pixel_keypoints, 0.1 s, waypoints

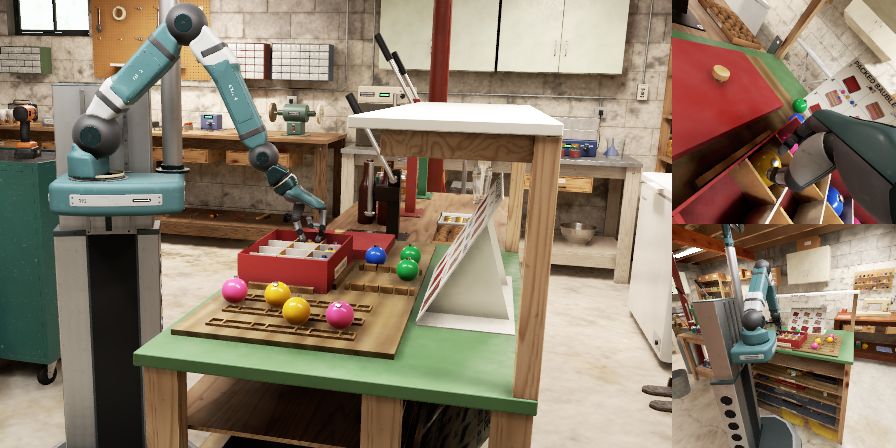R -64 33 1735, 0 98 21, 100 -1 4, 12, tips 15 27 124, 15 66 125, 7 43 71. Base. Camera 1308, 3 -98 -20

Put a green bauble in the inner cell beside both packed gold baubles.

R473442499467512499482512499t500500500i500500500m500500502 B500500500
